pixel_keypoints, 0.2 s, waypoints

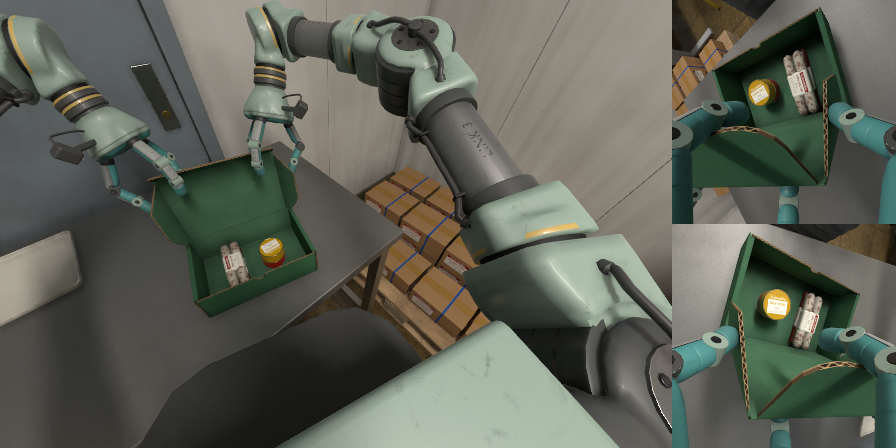R -145 -122 515, -12 93 34, -93 2 -38, 73, tips 0 -49 147, 37 18 145, -40 18 146. L -310 -64 455, 46 71 54, -75 63 -20, 71, tips 0 48 147, 39 -17 146, -37 -15 145. Base. Camera 528, 0 -66 -75

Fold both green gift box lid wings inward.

R435329450451427477402418460t500496500i501507501m502504500 L277373453322481490365430481t500506500i502492501m502493501 B500500500
